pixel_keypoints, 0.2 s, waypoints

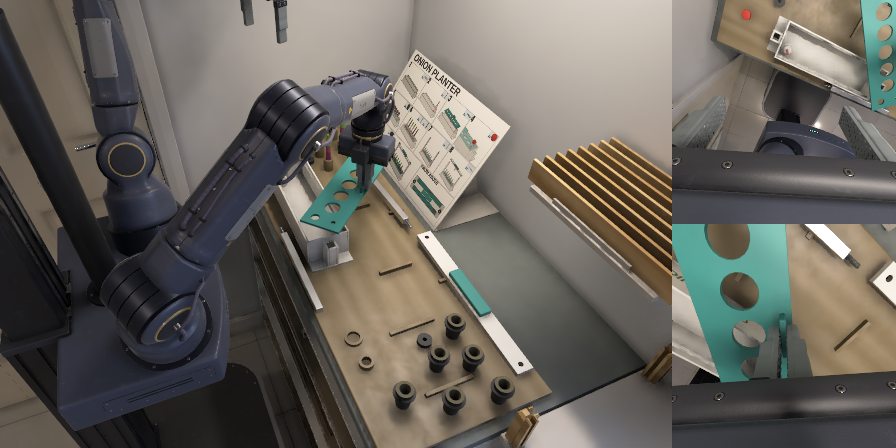R 64 -93 1107, -1 73 68, 90 29 -31, 5. L -150 -414 1048, 0 73 69, 66 52 -55, 110. Base. Camera 854, 0 -73 -69

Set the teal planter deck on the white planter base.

R524366502518432502525436502 L422127500 B500500500
